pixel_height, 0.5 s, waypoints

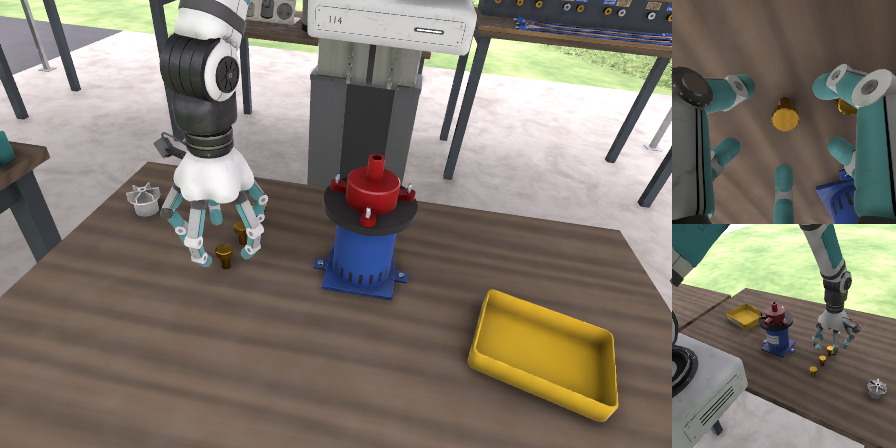R -146 411 494, 0 100 0, 100 0 6, 84, tips 0 -50 147, 47 -15 147, 30 40 146, -30 41 147, -48 -15 146. Base. Camera 475, 4 60 80, 100 -7 0

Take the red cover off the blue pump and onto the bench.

R225137228499536500501t500500500i500500500m500500500r500500500l500500500 B500500500
